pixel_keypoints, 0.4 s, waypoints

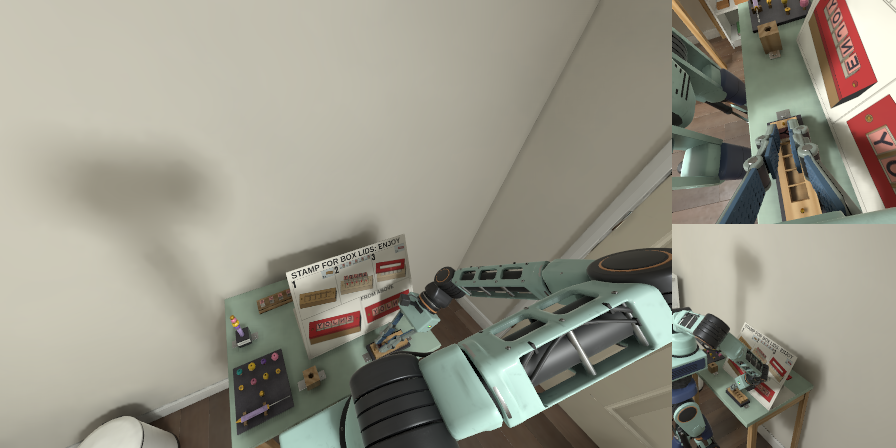R 148 369 696, -62 74 27, -39 -58 71, 14. Camera 785, 0 -77 -63

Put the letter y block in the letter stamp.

R573639500550687492542665508
